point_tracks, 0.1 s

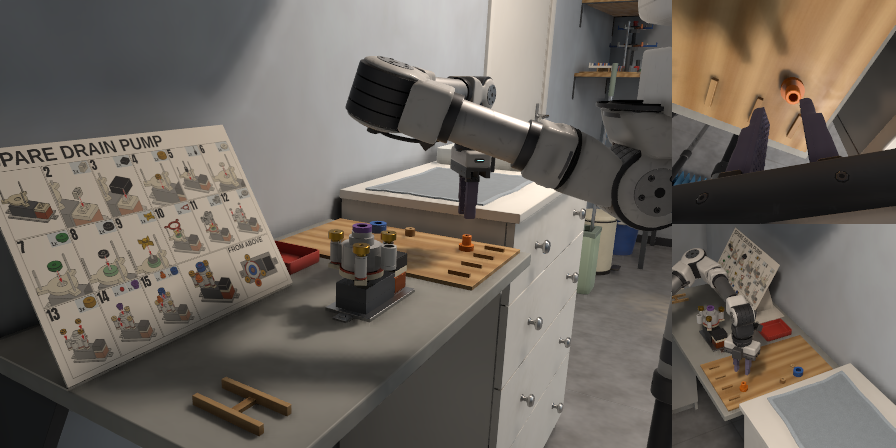R 258 -27 1167, -1 97 25, -7 -25 97, 30. Base. Camera 363, 1 -97 -26
0: (469.8, 148.3, 1.137)
1: (469.6, 212.2, 1.143)
2: (462.3, 206.4, 1.192)
base: (0.000, 0.000, 0.000)

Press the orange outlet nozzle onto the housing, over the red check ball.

0: (471.2, 160.9, 1.150)
1: (470.9, 224.0, 1.157)
2: (463.7, 217.6, 1.205)
